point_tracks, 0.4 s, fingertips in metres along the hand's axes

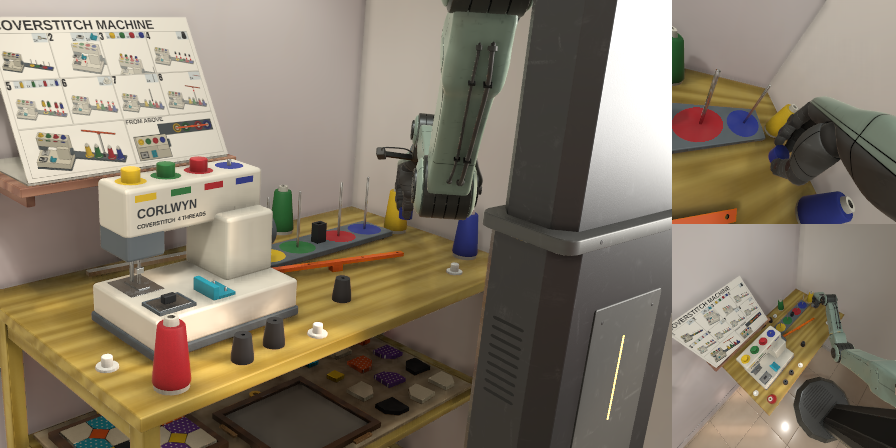R 161 -39 1797, -6 89 45, 0 -45 89, 22, tips 20 33 148, 31 73 150, 8 75 149, -13 52 68. Base. Camera 615, 6 -95 -31
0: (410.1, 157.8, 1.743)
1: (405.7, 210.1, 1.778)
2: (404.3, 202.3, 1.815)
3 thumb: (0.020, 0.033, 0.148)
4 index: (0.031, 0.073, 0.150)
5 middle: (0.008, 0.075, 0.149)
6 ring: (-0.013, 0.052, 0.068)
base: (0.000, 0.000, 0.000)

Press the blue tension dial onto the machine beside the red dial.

0: (386.3, 144.2, 1.671)
1: (381.6, 197.7, 1.712)
2: (379.7, 192.7, 1.736)
3 thumb: (0.022, 0.061, 0.139)
4 index: (0.029, 0.061, 0.146)
5 middle: (0.007, 0.061, 0.144)
6 ring: (-0.013, 0.051, 0.068)
